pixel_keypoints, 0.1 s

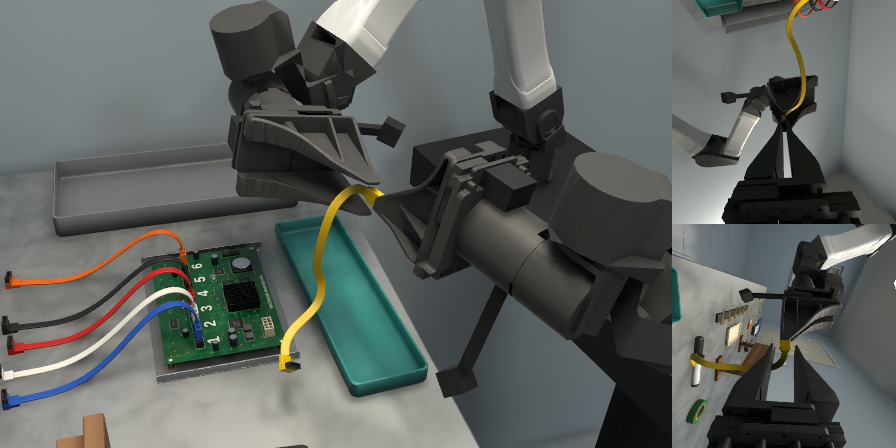R 25 -28 670, 35 57 -74, 20 -82 -53, 29. L 44 -13 654, -63 -54 56, -75 23 -62, 5. Camera 548, 3 -82 -56

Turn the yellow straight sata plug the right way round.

R482355503522483502534420505 L654600501542478503559471499
